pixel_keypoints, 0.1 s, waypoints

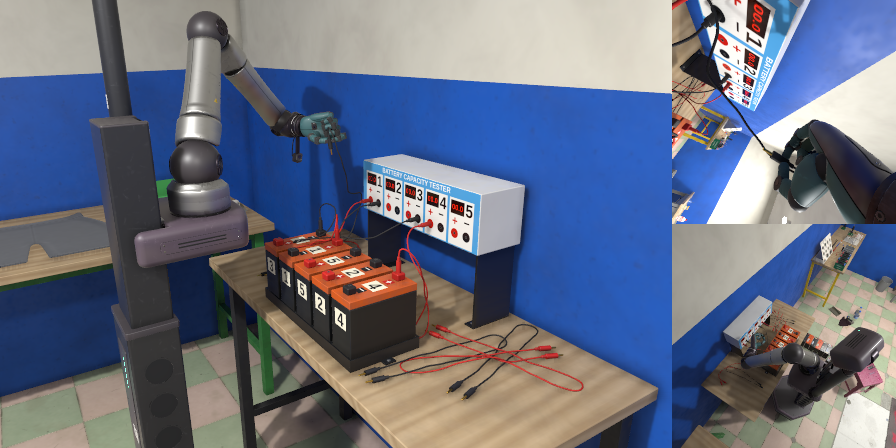R -15 -219 1433, 15 40 -90, 98 -17 9, 0, tips 18 37 105, 19 56 108, 6 45 63, -10 43 56, -22 42 51. Base. Camera 1502, -2 -95 -32

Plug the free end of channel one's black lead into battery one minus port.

R478400466467417463478417460t505522487i505479484m500500500r500500499l501499500 B501500500
